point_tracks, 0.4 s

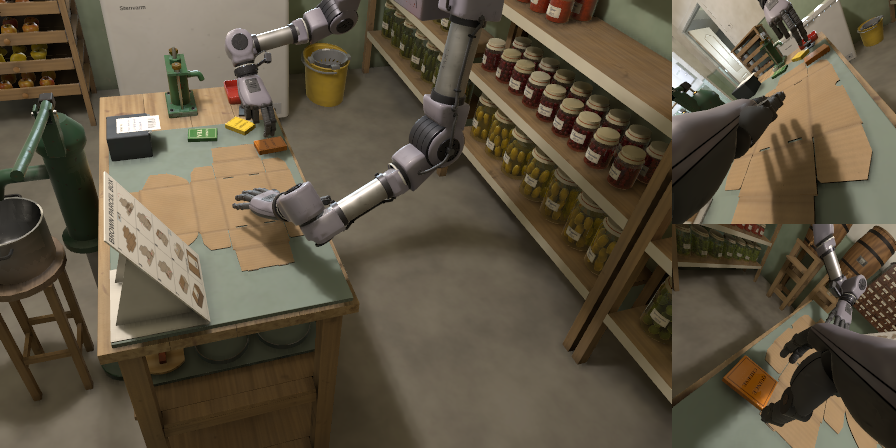R -208 -280 1569, -6 75 65, 51 59 -63, 74, tips 15 2 125, 25 91 126, 5 91 125, -11 40 67, -27 37 60. L -157 3 1345, -18 64 75, 60 67 -43, 29, tips 55 -104 74, 30 -143 97, 5 -153 102, -20 -144 97, -44 -119 89. Base. Camera 1726, 6 -75 -66
0: (260.0, 84.6, 1.491)
1: (254.2, 115.8, 1.599)
2: (268.4, 131.7, 1.539)
3: (0.015, 0.002, 0.125)
4: (0.025, 0.091, 0.126)
5: (0.005, 0.091, 0.125)
6: (-0.011, 0.040, 0.067)
7: (-0.027, 0.037, 0.060)
10: (275.0, 190.7, 1.255)
11: (275.8, 231.3, 1.335)
12: (264.6, 217.6, 1.356)
13: (0.055, -0.104, 0.074)
14: (0.030, -0.143, 0.097)
15: (0.005, -0.153, 0.102)
16: (-0.020, -0.144, 0.097)
17: (-0.044, -0.119, 0.089)
base: (0.000, 0.000, 0.000)

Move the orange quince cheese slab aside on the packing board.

0: (260.1, 84.6, 1.491)
1: (254.4, 115.7, 1.600)
2: (268.6, 131.6, 1.540)
3: (0.015, 0.002, 0.124)
4: (0.024, 0.090, 0.126)
5: (0.005, 0.092, 0.125)
6: (-0.011, 0.040, 0.066)
10: (275.1, 190.6, 1.255)
11: (275.9, 231.2, 1.335)
12: (264.6, 217.3, 1.356)
13: (0.056, -0.104, 0.074)
16: (-0.020, -0.144, 0.098)
17: (-0.044, -0.122, 0.086)
base: (0.004, 0.031, -0.101)
